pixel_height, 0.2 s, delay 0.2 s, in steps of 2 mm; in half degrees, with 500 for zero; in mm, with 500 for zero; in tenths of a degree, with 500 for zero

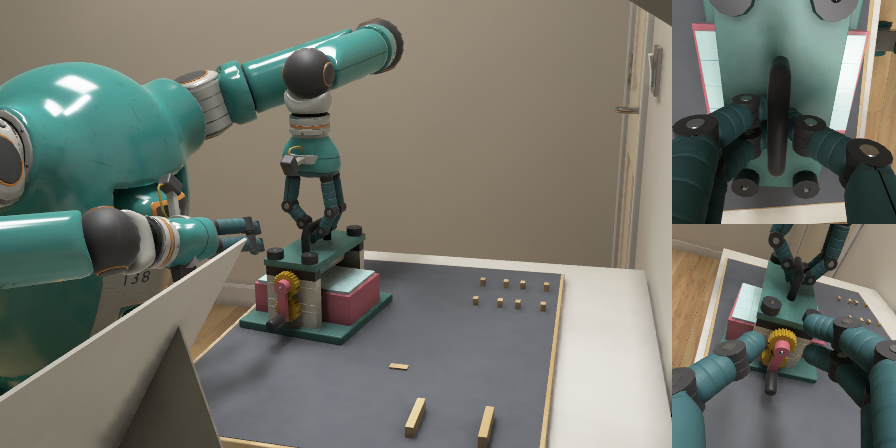R -137 312 1020, 48 28 83, 85 -37 -37, 26, tips 0 -22 145, 12 21 146, -12 21 147. L -41 340 1171, 0 100 1, -90 0 44, 0, tips 0 3 143, 12 -5 144, -12 -4 145. Base. Camera 1285, -1 27 96, 100 2 0

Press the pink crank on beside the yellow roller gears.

R235244486500500500501t500500500i500500500m500500500 L309228477499500499500t500477485i500518489m500518490 B500500500
